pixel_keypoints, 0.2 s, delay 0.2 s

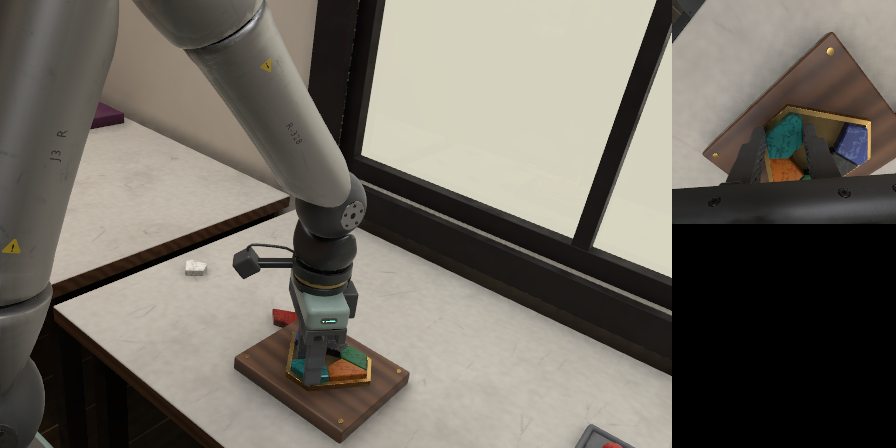R -34 174 756, -13 88 45, -23 -47 85, 34. Camera 544, 13 -88 -45

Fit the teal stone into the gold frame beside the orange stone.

R483587501477736492467681509
